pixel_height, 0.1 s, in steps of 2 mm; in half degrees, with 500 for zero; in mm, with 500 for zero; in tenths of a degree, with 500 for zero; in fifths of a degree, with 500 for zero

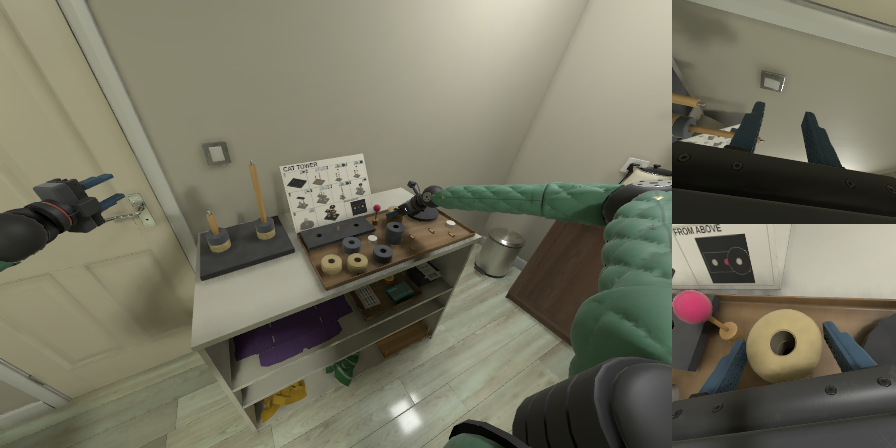R 278 547 898, -50 67 55, 74 0 68, 86. L -569 246 520, 6 0 100, 0 -100 0, 44. Base. Head -22 34. Camera 1467, 0 57 82, 100 0 0

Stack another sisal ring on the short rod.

R394211460500500500461 L111186611500500500500 B500500500 E501500
